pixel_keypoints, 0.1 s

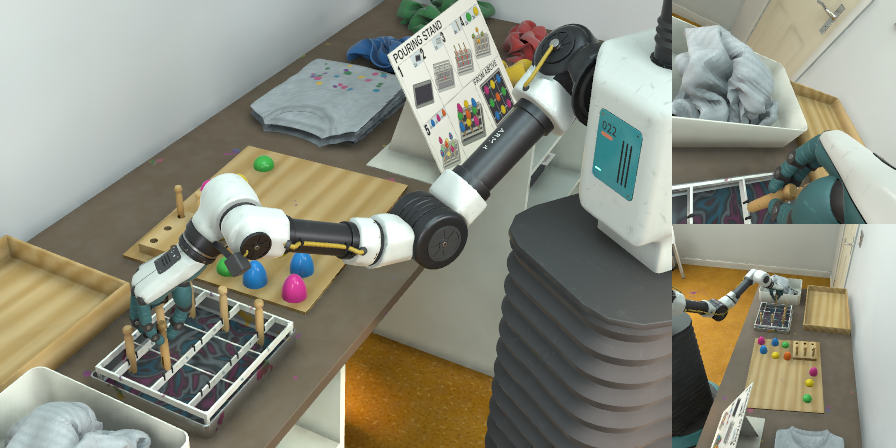R -251 159 1380, -7 83 56, -93 15 -34, 3, tips 15 37 124, 24 54 124, 7 56 126, -10 43 56, -22 42 51. Base. Camera 1025, 0 -83 -56

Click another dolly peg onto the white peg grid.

R326566500335660501322665502t500515494i498494498m499490495r500500500l500500500 B500500500
